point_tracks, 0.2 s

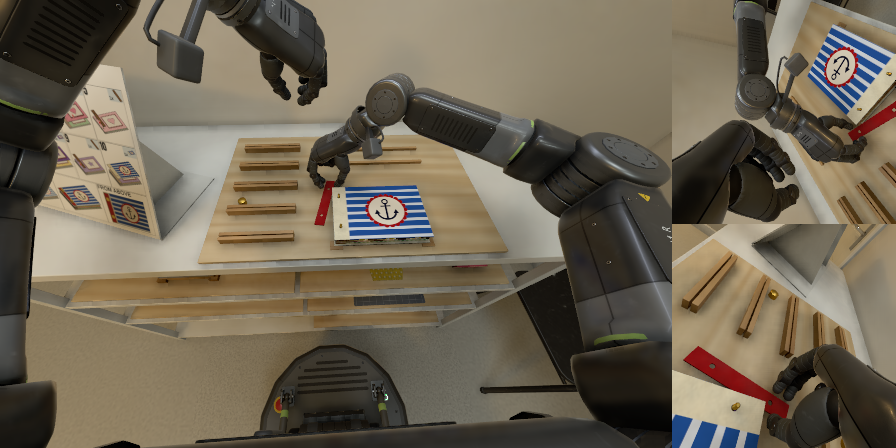R -16 -99 534, -1 57 82, -98 -15 9, 22, tips 15 28 124, 24 65 125, 6 65 125, -10 40 66, -22 39 59. L -67 -207 357, -19 2 98, -98 -2 -19, 10, tips 15 -35 124, 21 -59 126, 4 -59 125, -12 -60 122, -28 -62 109. Base. Head -3 47. Camera 1270, 1 -57 -82
0: (327.3, 136.7, 0.435)
1: (336.9, 182.4, 0.532)
2: (319.7, 180.1, 0.536)
3: (0.015, 0.028, 0.124)
4: (0.024, 0.065, 0.125)
5: (0.006, 0.065, 0.125)
6: (-0.010, 0.040, 0.066)
7: (-0.022, 0.039, 0.059)
10: (293.9, 26.7, 0.239)
11: (283.6, 91.8, 0.354)
12: (302.5, 94.3, 0.360)
13: (0.015, -0.035, 0.124)
14: (0.021, -0.059, 0.126)
15: (0.004, -0.059, 0.125)
16: (-0.012, -0.060, 0.122)
17: (-0.028, -0.062, 0.109)
base: (0.000, 0.000, 0.000)
head: (-0.054, 0.821)

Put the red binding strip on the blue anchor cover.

0: (327.3, 138.0, 0.438)
1: (336.9, 183.3, 0.535)
2: (319.8, 181.0, 0.538)
5: (0.006, 0.066, 0.125)
6: (-0.010, 0.040, 0.065)
7: (-0.022, 0.039, 0.060)
10: (293.6, 26.6, 0.239)
11: (283.5, 91.8, 0.354)
12: (302.4, 94.3, 0.360)
14: (0.021, -0.059, 0.125)
